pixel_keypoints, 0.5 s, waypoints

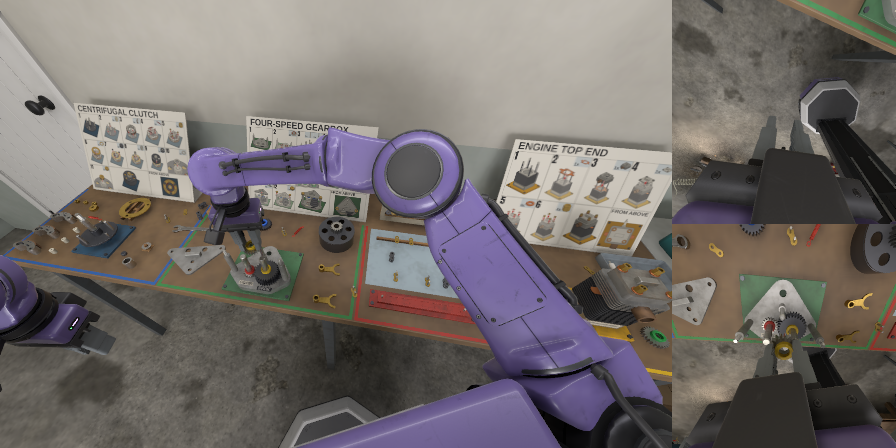R -203 46 588, 1 66 75, 100 -7 5, 25. L -428 214 441, 0 66 76, 100 1 -2, 23. Base. Camera 633, 0 -66 -75

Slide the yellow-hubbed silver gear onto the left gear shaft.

R386484524400535523407534521 L199641500272678500249677500 B500500500
